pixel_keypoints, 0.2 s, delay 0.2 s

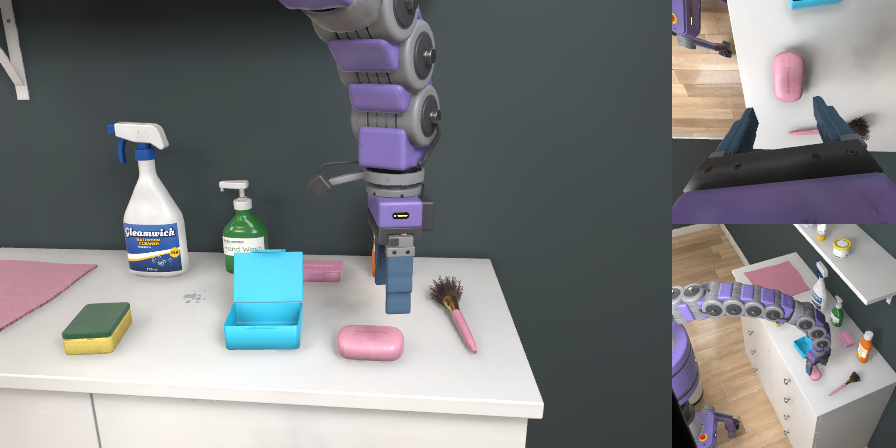R 69 80 701, 1 96 29, -7 -29 96, 78. Camera 383, -2 -95 -30

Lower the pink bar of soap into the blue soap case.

R566486521566648523562598520
